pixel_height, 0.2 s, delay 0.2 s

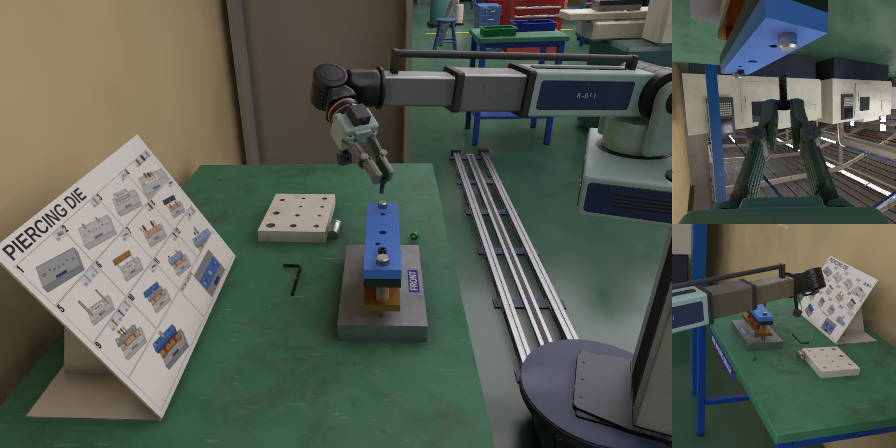R 65 355 870, 39 48 -78, 89 0 45, 12. Base. Camera 556, -2 46 89, 100 4 0

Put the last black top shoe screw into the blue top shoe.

R379187177480502490495
